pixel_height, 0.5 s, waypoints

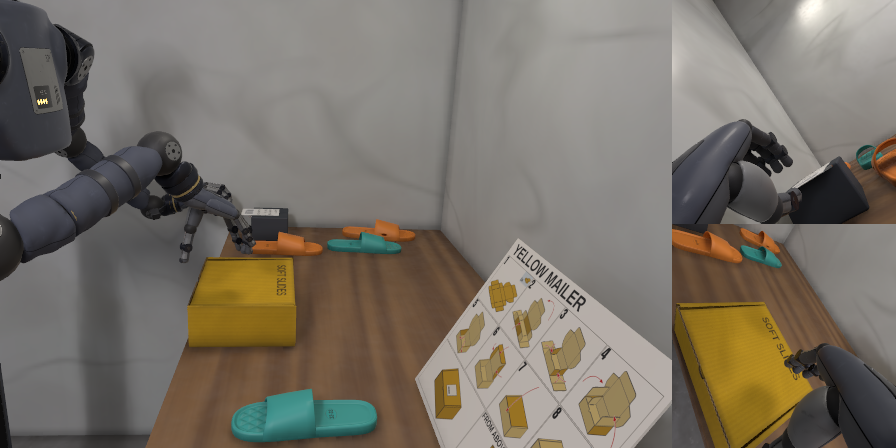R -216 351 1003, 0 100 0, 77 0 64, 96, tips 15 -12 123, 21 105 124, 4 106 125, -12 106 122, -28 104 102. L -321 434 1662, 90 42 7, -42 91 -3, 26, tips 15 -26 124, 21 -67 125, 4 -67 125, -13 -67 121, -28 -70 109. Base. Camera 529, 1 28 96, 100 -4 0

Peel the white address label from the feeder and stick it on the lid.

R213250178500500500499t500500500i500500500m500500500r500500500l500499500 L242210077500500500501t500500500r500501500l500500500 B500500500
